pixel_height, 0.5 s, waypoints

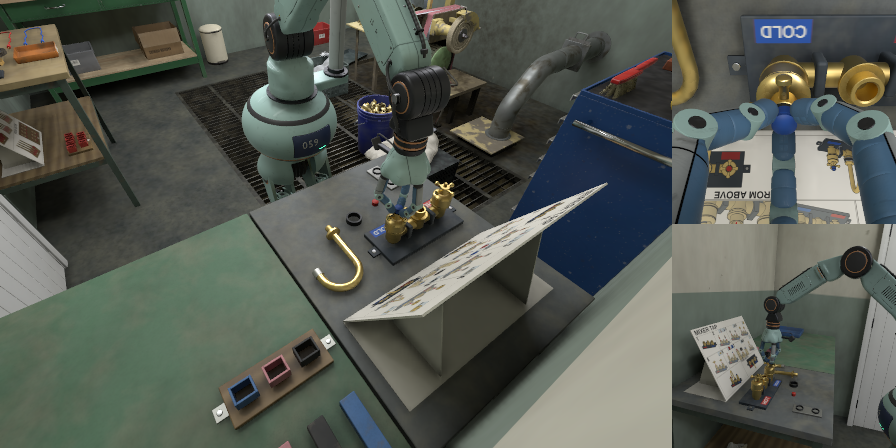R 135 480 509, 1 100 -1, 100 -1 7, 11, tips 0 -13 145, 12 7 146, -12 7 145. Base. Camera 600, 0 72 69, 100 0 0

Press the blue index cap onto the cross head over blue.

R398206120500500500505t500496500i503502500m497502500
